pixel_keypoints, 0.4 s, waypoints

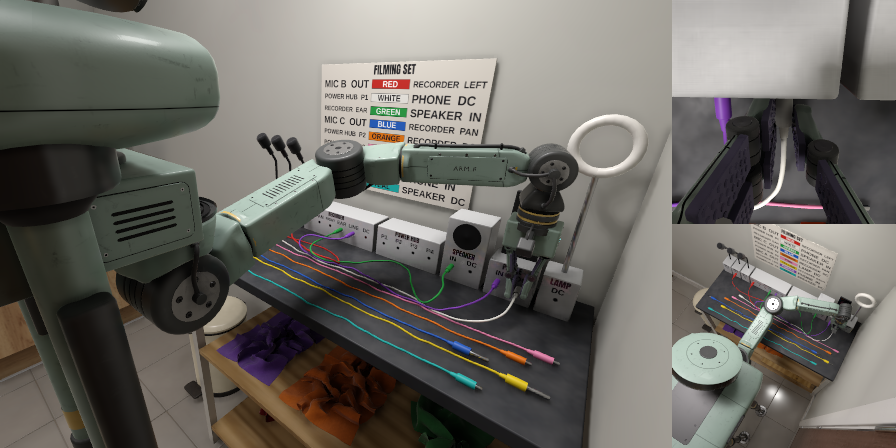R 362 127 649, 3 90 43, 79 25 -56, 11. Base. Camera 1252, 3 -93 -37

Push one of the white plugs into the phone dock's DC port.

R694513510675588506686594515
